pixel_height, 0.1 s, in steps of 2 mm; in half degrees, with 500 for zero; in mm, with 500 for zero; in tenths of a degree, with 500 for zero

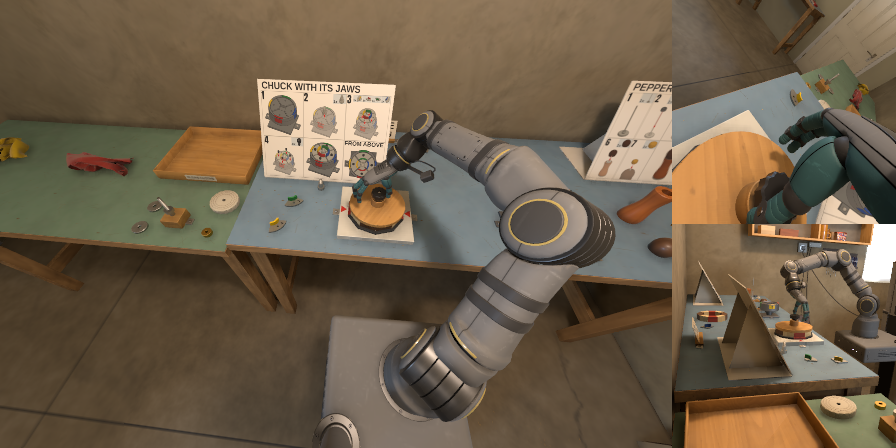R 100 479 442, 0 100 0, -99 0 -11, 69, tips 9 -6 103, 18 75 105, 3 75 105. Base. Camera 1430, 0 81 59, 100 0 0

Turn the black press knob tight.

R363197475500497500493t507508501i500500500m500500500 B500500500
